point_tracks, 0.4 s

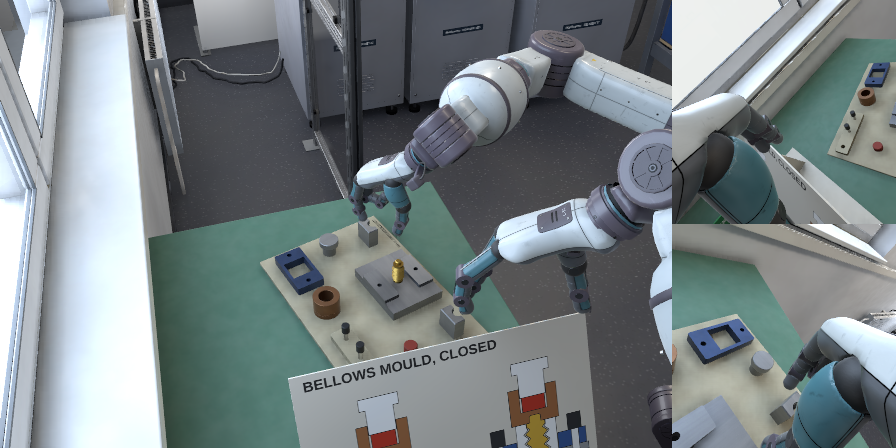R 86 -8 1354, 4 76 64, -83 -34 45, 37, tips 21 18 153, 22 98 155, 9 55 93. L 240 94 879, 4 76 65, 99 6 -13, 119, tips 21 14 152, 30 -130 154, 6 -130 154. Camera 998, -4 -76 -65
0: (379.1, 169.2, 1.277)
1: (391.4, 224.0, 1.341)
2: (366.3, 214.1, 1.367)
3: (0.021, 0.018, 0.153)
4: (0.022, 0.098, 0.155)
5: (0.009, 0.055, 0.093)
10: (537.4, 225.4, 0.801)
11: (579.9, 300.7, 0.870)
12: (467.9, 292.5, 0.888)
13: (0.021, 0.014, 0.152)
14: (0.030, -0.130, 0.154)
15: (0.006, -0.130, 0.154)

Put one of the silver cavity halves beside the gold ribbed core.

0: (368.3, 162.8, 1.323)
1: (377.7, 218.2, 1.383)
2: (360.4, 204.1, 1.419)
4: (0.022, 0.097, 0.155)
5: (0.009, 0.055, 0.092)
10: (537.3, 225.2, 0.801)
11: (579.8, 300.4, 0.870)
12: (467.8, 292.3, 0.889)
